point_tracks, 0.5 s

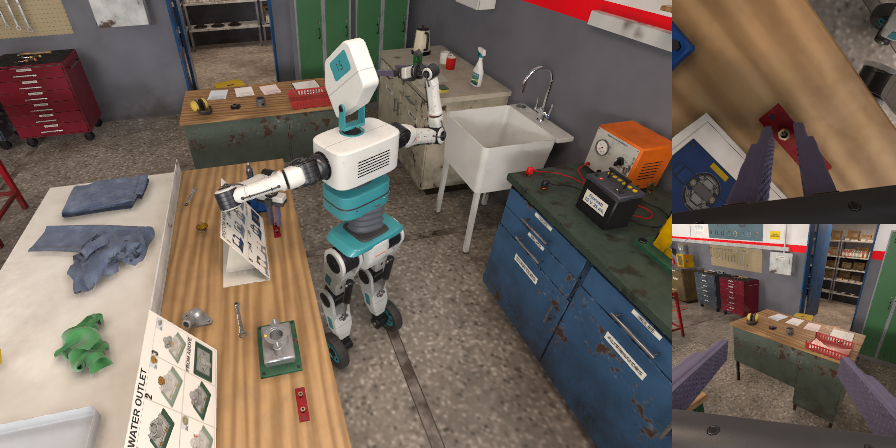R 260 -764 2026, -66 -29 69, 75 -38 55, 128. L -290 -8 1953, 3 78 62, 95 18 -26, 24. Base. Camera 1235, -2 -78 -62
0: (406.1, 69.9, 1.942)
1: (377.1, 71.8, 1.985)
2: (397.2, 66.7, 2.066)
10: (271.4, 201.0, 1.878)
11: (278.7, 222.2, 1.947)
12: (270.4, 220.6, 1.958)
base: (0.000, 0.000, 0.000)

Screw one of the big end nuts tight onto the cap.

10: (271.5, 201.6, 1.880)
11: (276.5, 222.3, 1.952)
12: (272.7, 221.6, 1.957)
